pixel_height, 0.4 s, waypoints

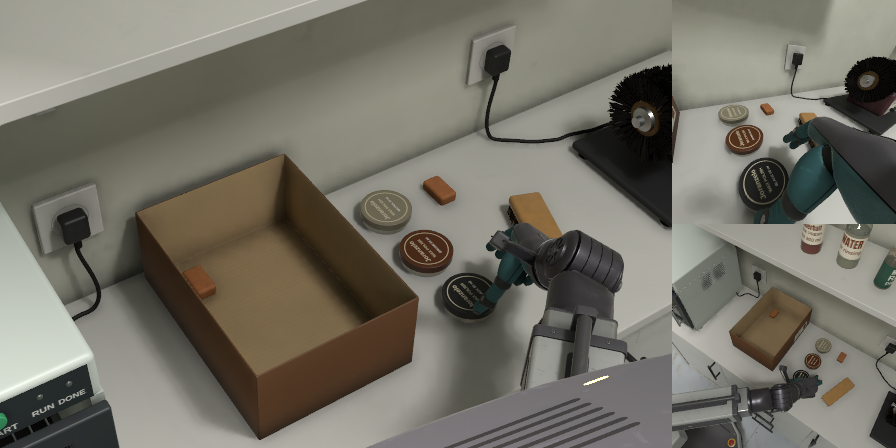R 229 1036 971, -46 87 15, 30 -1 95, 93, tips 15 -7 122, 24 101 120, 6 102 123, -8 32 78, -19 33 70. Camera 1096, 2 70 72, 100 -2 0

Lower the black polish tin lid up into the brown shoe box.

R468296015499501501500t500500500i500499500m500500500r500499500l501500501
